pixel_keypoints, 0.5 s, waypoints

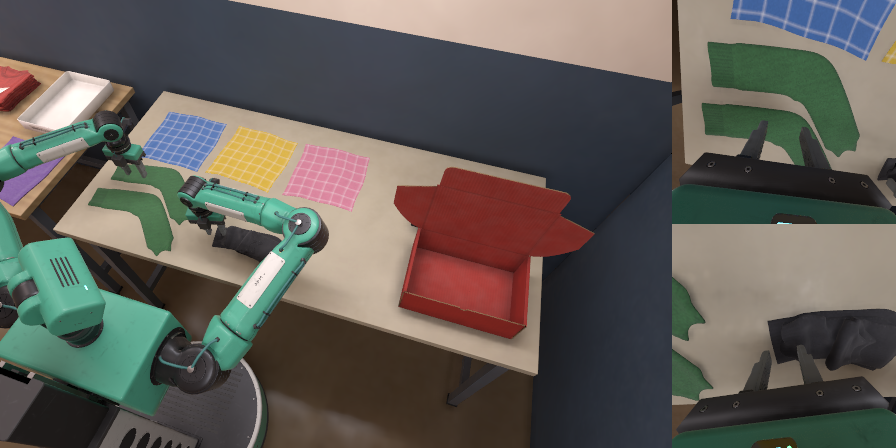R -390 23 1351, 6 55 83, 99 4 -10, 38. L -677 -175 1402, -1 55 83, 98 17 -10, 47. Base. Camera 2019, 1 -54 -84

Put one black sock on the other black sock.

R371484519375514517391515517 L286384500 B500500500
